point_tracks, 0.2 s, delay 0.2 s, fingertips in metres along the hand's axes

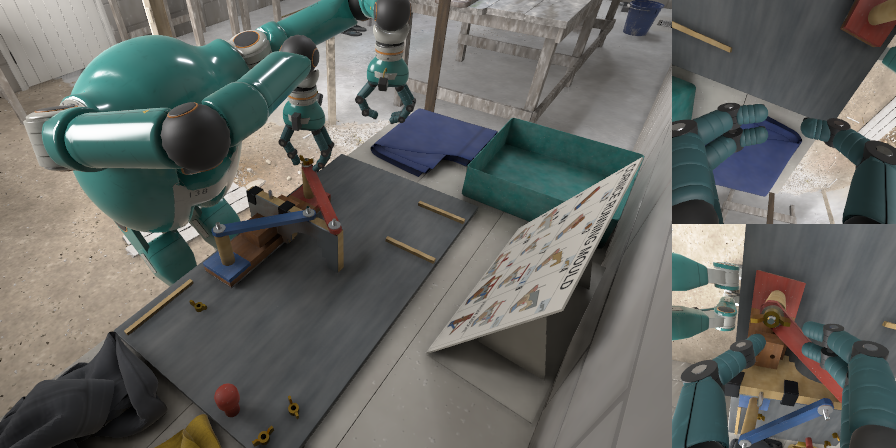R -65 -142 942, 2 74 67, 94 21 -26, 36, tips 0 -27 146, 12 26 146, -12 25 146. L 113 -243 980, 1 75 67, -96 -18 21, 28, tips 0 24 129, 12 -22 131, -12 -22 131. Base. Camera 686, -2 -74 -67
0: (302.5, 110.9, 0.862)
1: (294.8, 157.8, 0.949)
2: (317.7, 162.1, 0.935)
3 thumb: (0.000, -0.027, 0.146)
4 index: (0.012, 0.026, 0.146)
5 middle: (-0.012, 0.025, 0.146)
10: (387.0, 68.0, 0.900)
11: (373.0, 117.6, 0.985)
12: (393.3, 120.2, 0.975)
13 thumb: (0.000, 0.024, 0.129)
14 index: (0.012, -0.022, 0.131)
15 middle: (-0.012, -0.022, 0.131)
base: (0.000, 0.000, 0.000)

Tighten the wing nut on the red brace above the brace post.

0: (301.8, 109.0, 0.871)
1: (292.9, 155.4, 0.960)
2: (318.1, 160.1, 0.944)
3 thumb: (0.000, -0.030, 0.146)
4 index: (0.012, 0.029, 0.147)
5 middle: (-0.012, 0.029, 0.147)
10: (387.0, 67.9, 0.901)
11: (372.9, 117.5, 0.986)
12: (393.5, 120.1, 0.975)
13 thumb: (0.000, 0.023, 0.129)
